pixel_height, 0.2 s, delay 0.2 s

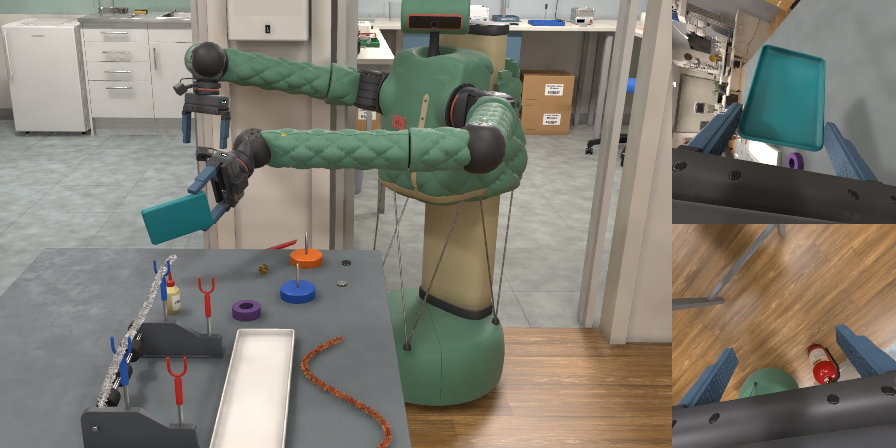R -335 486 1899, -7 99 -15, -87 1 50, 110. L -269 503 1433, -45 38 -81, 10 92 38, 89. Camera 654, 0 35 94, 100 -1 0

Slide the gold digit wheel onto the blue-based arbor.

R204140168500500500500 L194210140523465541490
